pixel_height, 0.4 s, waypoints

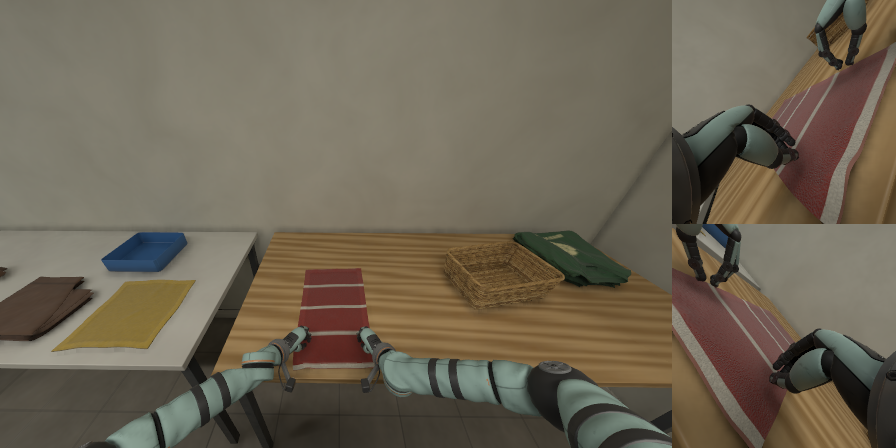R 83 695 420, -14 91 40, -31 -42 85, 4, tips 13 31 104, 18 48 105, 3 47 105. L -96 694 421, 21 91 36, -45 42 -79, 4, tips 12 -31 105, 18 -48 106, 3 -48 105. Base. Head 0 30. Camera 732, 0 52 86, 100 0 0

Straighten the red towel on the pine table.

R361342033500500500499t499500501i500500500m500500500 L305342033t500500500i500500500m500500500 B500500500 E500501
